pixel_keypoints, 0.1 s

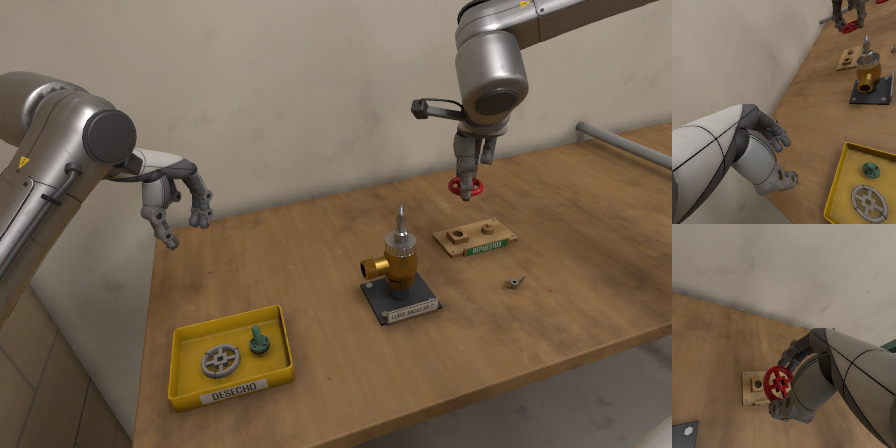R 223 -72 705, 7 83 56, 31 -55 77, 51, tips 13 17 134, 26 84 135, 7 85 135, -11 47 60. L -217 7 592, 8 83 55, -38 54 -75, 39, tips 14 -23 134, 25 -78 135, 7 -79 135, -11 -44 71. Base. Camera 510, -7 -83 -55

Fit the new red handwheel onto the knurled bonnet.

R619318437613440448613415438t501520497i499491499m500490498r500499500 L324391500t500500500i500500500m500500500r500500500 B500500500
